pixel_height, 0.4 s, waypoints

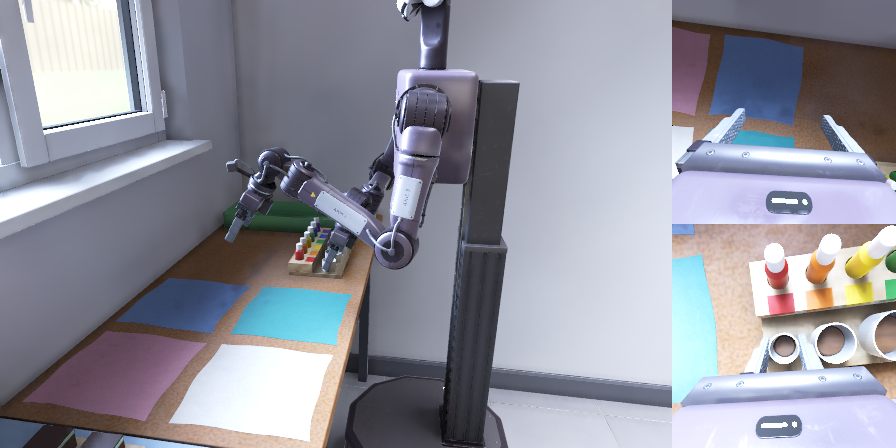R -19 571 1304, -38 92 8, 21 0 98, 39. L -251 421 1178, -49 87 8, 15 -1 99, 110. Base. Camera 606, 0 33 95, 100 -1 0

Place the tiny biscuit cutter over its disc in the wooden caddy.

R328262035500500500515 L238228185500500500500
